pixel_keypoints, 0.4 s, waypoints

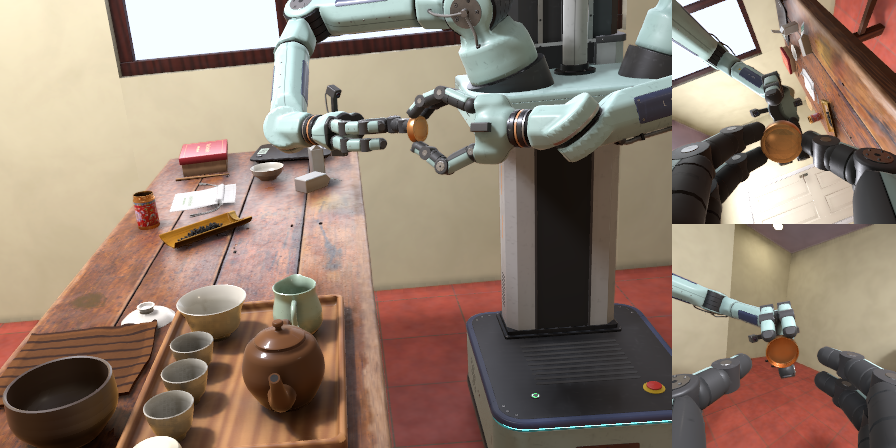R 101 -167 1328, 72 9 -69, -69 25 -68, 72, tips 0 -47 177, 15 46 178, -15 47 179. L 150 -162 1284, -75 -7 66, -3 100 6, 36, tips 0 29 176, 15 -29 178, -15 -29 178. Camera 507, -9 -94 -34

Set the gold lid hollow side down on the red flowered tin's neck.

R499360515561355510524370512t500500500i500501500m500500500 L647355501586376501586341500t500469487i500524492m500524492
